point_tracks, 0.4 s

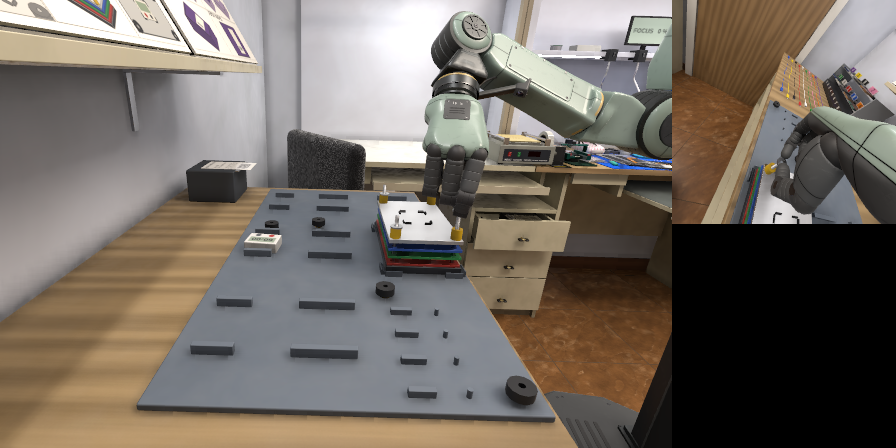R 170 -14 552, -3 93 35, -24 34 -91, 3, tips 22 38 129, 25 67 131, 8 53 82, -13 50 73. Base. Camera 281, 3 -93 -36
0: (467.4, 126.9, 0.509)
1: (454.0, 210.5, 0.562)
2: (454.7, 215.4, 0.541)
3: (0.022, 0.038, 0.129)
4: (0.025, 0.067, 0.131)
5: (0.008, 0.053, 0.082)
6: (-0.013, 0.050, 0.073)
base: (0.000, 0.000, 0.000)

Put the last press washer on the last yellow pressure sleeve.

0: (467.5, 128.6, 0.511)
1: (454.5, 212.0, 0.563)
2: (455.0, 216.4, 0.545)
3: (0.023, 0.042, 0.127)
4: (0.026, 0.064, 0.130)
